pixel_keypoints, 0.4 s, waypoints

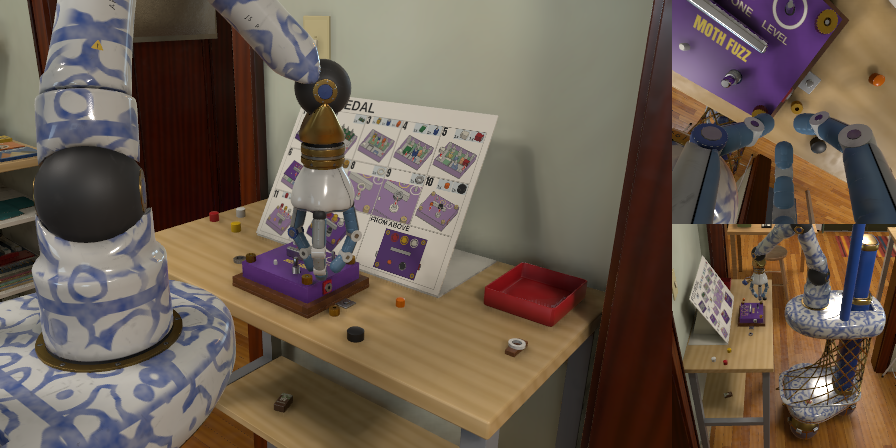R -19 59 891, -1 94 33, 81 20 -55, 22, tips 0 -19 147, 16 9 147, -17 10 146. Base. Camera 432, 0 -94 -34

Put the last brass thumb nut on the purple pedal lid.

R496460500480580484512578516i500501500m500500500 B500500500
